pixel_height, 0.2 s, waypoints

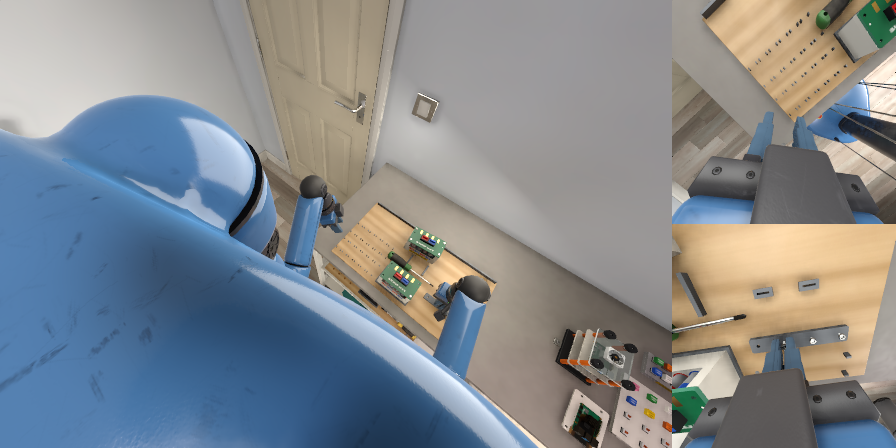R 371 836 135, 1 100 0, 77 0 -64, 8. L 8 719 389, 32 95 -2, -5 0 -100, 30. Base. Camera 874, 0 88 48, 100 0 0

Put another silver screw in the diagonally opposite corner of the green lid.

R439298062503481498493 L337224154 B500500500
